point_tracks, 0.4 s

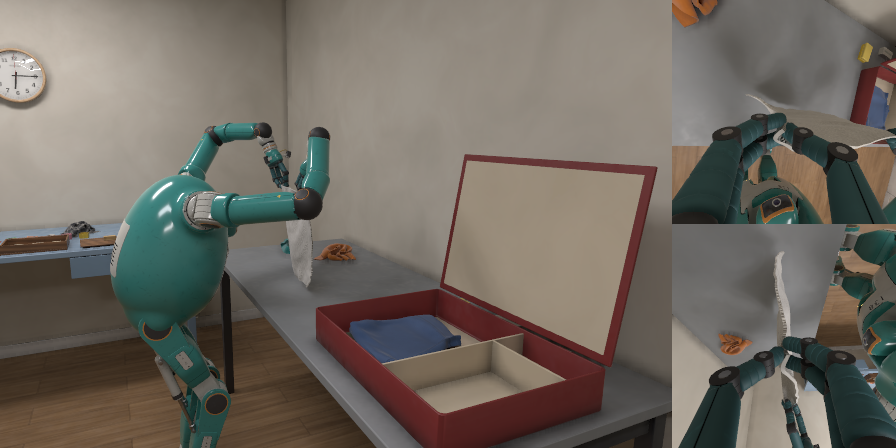R -104 -107 1789, -21 77 61, -91 8 -41, 0, tips 0 -6 143, 12 7 145, -12 7 144. L -206 -158 2004, 38 93 0, 49 -20 -85, 0, tips 0 5 142, 12 -6 144, -12 -7 145. Base. Camera 608, 0 -98 -18
0: (312.1, 165.5, 1.716)
1: (308.7, 193.2, 1.793)
2: (303.5, 193.5, 1.785)
3: (0.000, -0.006, 0.143)
4: (0.012, 0.007, 0.145)
5: (-0.012, 0.007, 0.144)
10: (272.8, 156.4, 2.004)
11: (285.0, 183.2, 1.996)
12: (283.0, 184.5, 2.013)
13: (0.000, 0.005, 0.142)
14: (0.012, -0.006, 0.144)
15: (-0.012, -0.007, 0.145)
base: (0.000, 0.000, 0.000)

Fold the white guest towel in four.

0: (305.1, 168.0, 1.708)
1: (301.9, 196.0, 1.783)
2: (296.7, 196.3, 1.775)
3: (0.000, 0.014, 0.131)
4: (0.012, -0.009, 0.137)
5: (-0.012, -0.009, 0.137)
10: (267.4, 158.8, 1.999)
11: (278.2, 186.1, 1.986)
12: (276.4, 187.4, 2.004)
13: (0.000, -0.013, 0.131)
14: (0.012, 0.010, 0.136)
15: (-0.012, 0.009, 0.137)
